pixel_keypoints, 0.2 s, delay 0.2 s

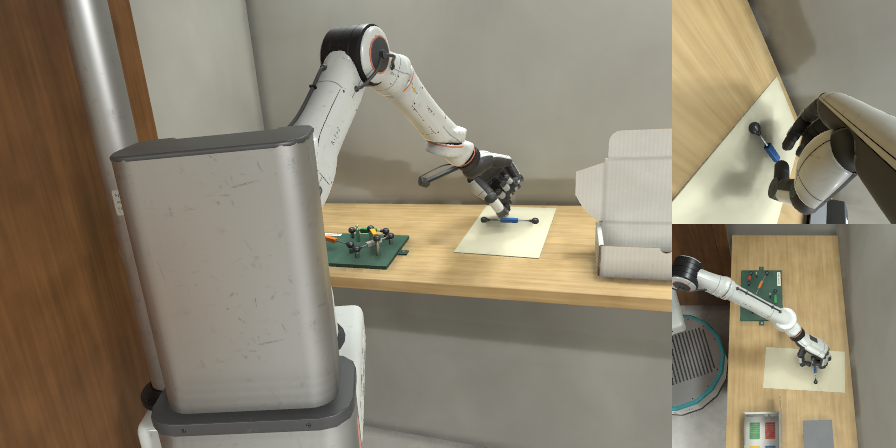R 449 -27 1415, 60 80 4, 39 -34 86, 8, tips 24 45 154, 25 88 157, 9 62 105, -14 57 94, -31 55 84. Camera 496, -11 -94 -31

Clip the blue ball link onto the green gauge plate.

R648432503676489502677482506t500500500i500500500m500500500r500501499l500500500
